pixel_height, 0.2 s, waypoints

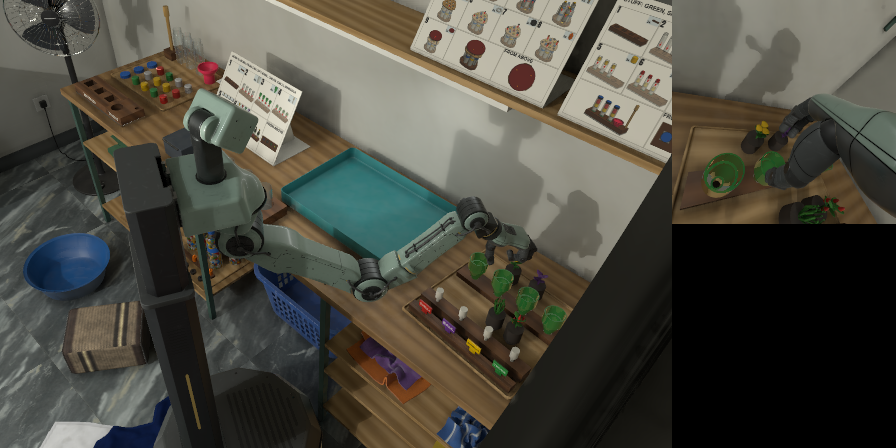R 532 1236 1220, 12 99 7, 98 -13 13, 70, tips 20 12 149, 31 101 150, 8 101 150, -13 49 80. Base. Camera 1400, 2 68 74, 100 -3 0

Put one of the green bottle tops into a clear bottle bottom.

R546291154495503501501t500500500i500500500m500499500r500500500 B500500499
